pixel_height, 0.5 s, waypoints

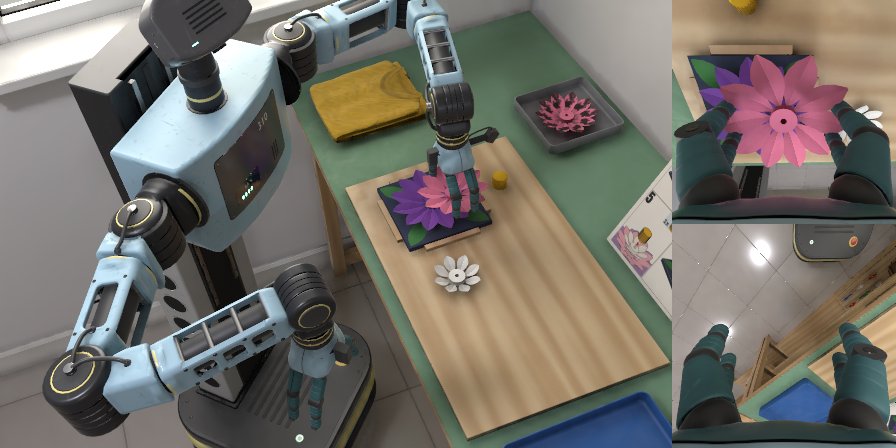R -129 1053 591, 0 100 0, 44 0 90, 112, tips 19 -66 131, 19 66 131, -19 66 131, -19 -66 131. L 110 1148 1050, 2 100 -1, 32 -2 -95, 98, tips 19 56 131, 19 -57 131, -19 -58 132, -19 56 131. Base. Camera 1250, -8 76 65, 99 10 0

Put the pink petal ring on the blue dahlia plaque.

R323379197500500500500 L432178097501500502485t500491502i500515502m500514502r500484502 B500500500
